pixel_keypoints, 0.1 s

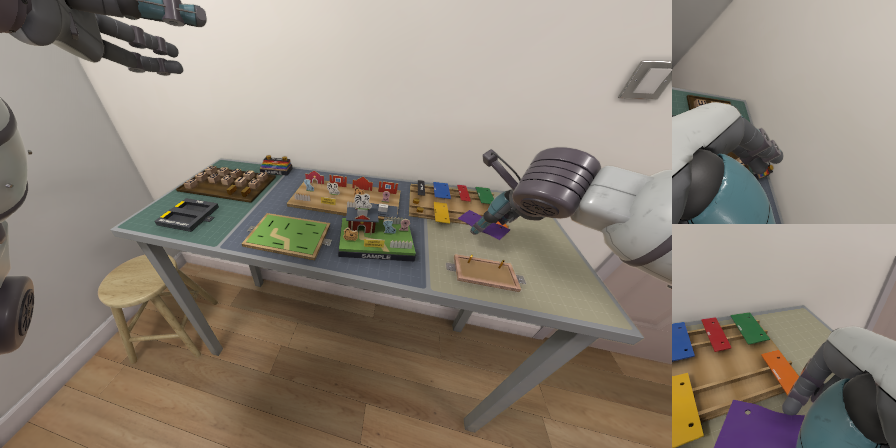R 378 -1 615, -19 52 83, 86 -33 40, 31, tips 22 23 153, 22 94 154, 9 54 87. L -228 -267 354, 72 -25 65, 69 14 -71, 119, tips 21 14 152, 30 -130 154, 6 -130 154. Base. Camera 454, 0 -79 -62

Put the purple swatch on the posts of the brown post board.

R698466457650517458656508456t500503499i500498500m500500501 L221183499355189500332247500 B500500500
